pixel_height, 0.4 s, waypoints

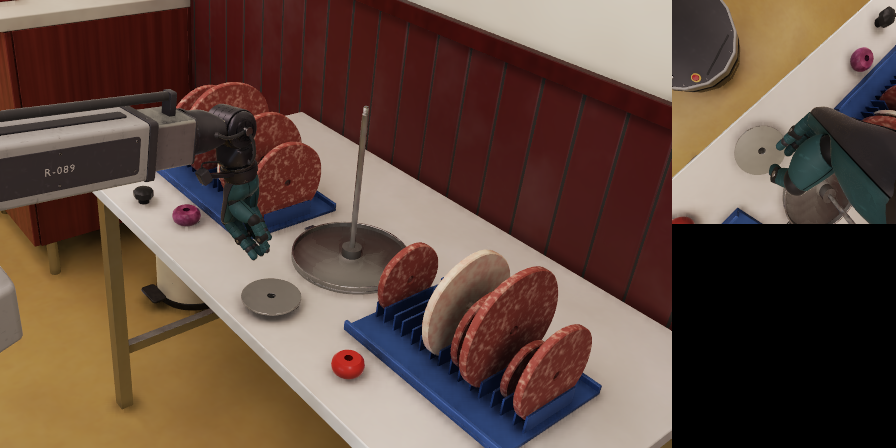R -81 783 1195, 58 70 -43, -45 71 55, 22, tips 15 29 122, 21 65 123, 4 65 123, -12 67 120, -28 68 108. Base. Camera 886, 4 52 86, 100 -7 0

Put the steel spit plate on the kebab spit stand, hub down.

R235274041480472498501t500500500i500500500m500501500r500500500l500500500 B500500500
